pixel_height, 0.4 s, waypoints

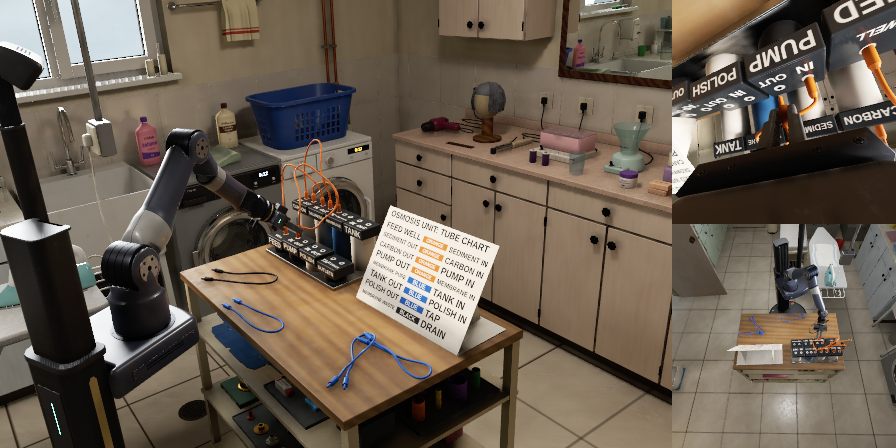R -181 803 1958, 69 64 35, -46 2 89, 13. Base. Camera 935, -2 37 93, 100 6 0

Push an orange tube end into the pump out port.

R301229125503502498488 B500500500
